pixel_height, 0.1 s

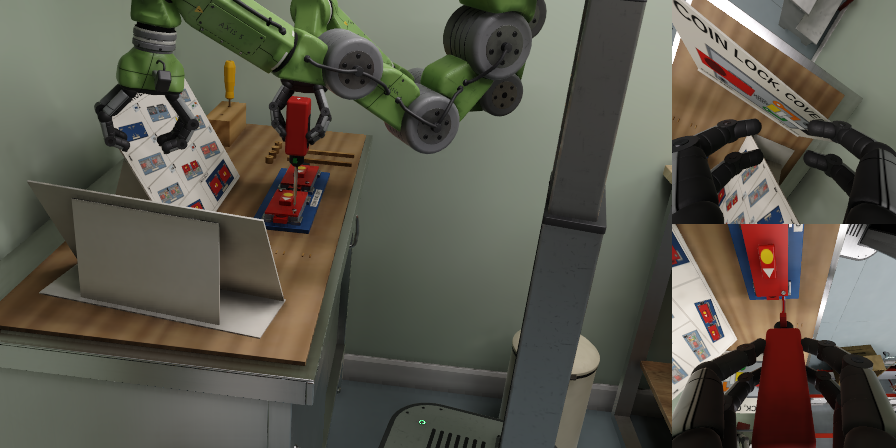R -48 417 1341, -7 87 -49, 99 1 -12, 35, tips 19 -25 146, 18 25 146, -18 25 146, -18 -26 146. L -265 356 1026, -13 99 -5, -91 -14 -38, 45, tips 18 31 131, 18 -30 131, -18 -30 131, -18 29 130. Base. Camera 621, 3 41 91, 100 -6 0

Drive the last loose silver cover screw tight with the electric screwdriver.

R296135200500500500485t499535483i499454474m499453472r500548471 L143148265500500500499t500499500i500500500m500501499r500500500 B500500500
